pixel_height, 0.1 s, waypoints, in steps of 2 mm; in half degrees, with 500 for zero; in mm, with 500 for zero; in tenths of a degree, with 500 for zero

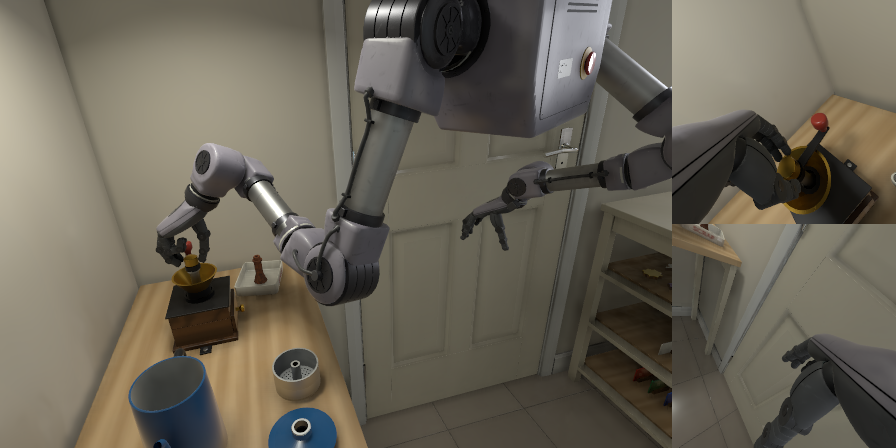R 377 509 969, 0 100 0, -69 0 72, 96, tips 15 -12 123, 26 105 124, 5 106 125, -16 106 122, -40 102 103. L -335 375 719, 0 100 1, 100 0 0, 34, tips 15 -22 124, 23 -71 125, 5 -71 125, -11 -40 66, -27 -38 59. Base. Camera 1360, -3 41 91, 100 7 0

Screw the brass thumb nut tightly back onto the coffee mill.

R483239425500500500500 L189257492499449501493t500496500i500505500m500505500r500500500l500500500 B500500500
